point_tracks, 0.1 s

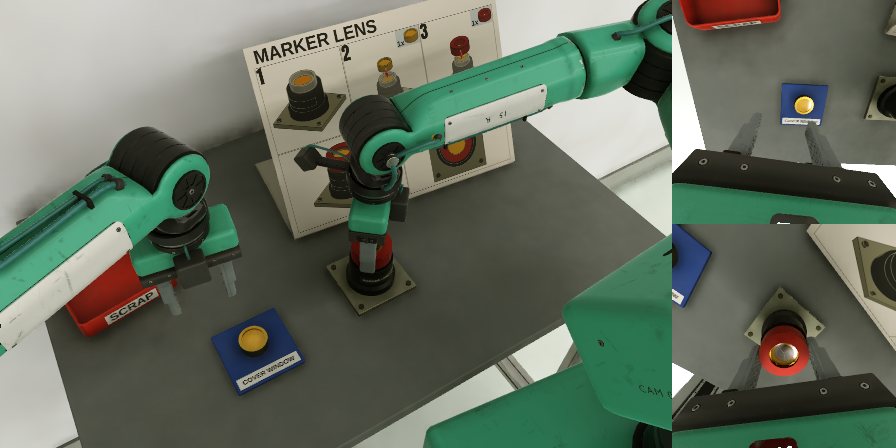R 50 32 862, 2 65 76, 18 -75 64, 57. L -162 85 737, 2 64 76, 93 -30 23, 58. Camera 757, -2 -65 -76
0: (372.7, 186.5, 0.771)
1: (366.2, 266.7, 0.838)
2: (374.1, 224.9, 0.887)
10: (179.9, 230.1, 0.645)
11: (232.2, 282.5, 0.746)
12: (169.8, 303.4, 0.728)

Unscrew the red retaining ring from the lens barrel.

0: (373.1, 185.4, 0.770)
1: (365.0, 269.8, 0.832)
2: (376.0, 220.0, 0.890)
10: (179.5, 230.2, 0.645)
11: (231.9, 282.5, 0.746)
12: (169.5, 303.5, 0.728)
